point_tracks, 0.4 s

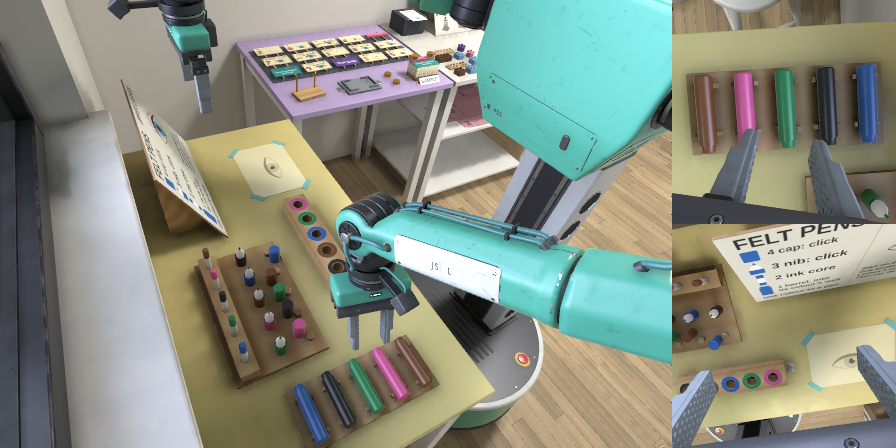R -251 -243 743, -8 68 72, -46 -67 58, 110. L 53 180 654, 3 86 51, -97 15 -19, 40. Base. Camera 733, 8 -69 -72
0: (183.4, 18.5, 0.656)
1: (205.8, 106.3, 0.705)
2: (186.7, 71.6, 0.781)
10: (369.4, 275.9, 0.594)
11: (350.5, 340.1, 0.649)
12: (386.5, 332.4, 0.660)
base: (0.000, 0.000, 0.000)

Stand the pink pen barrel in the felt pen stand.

0: (183.7, 18.1, 0.655)
1: (206.1, 105.9, 0.704)
2: (186.9, 71.2, 0.780)
10: (368.2, 277.8, 0.605)
11: (350.8, 341.5, 0.659)
12: (385.6, 332.5, 0.672)
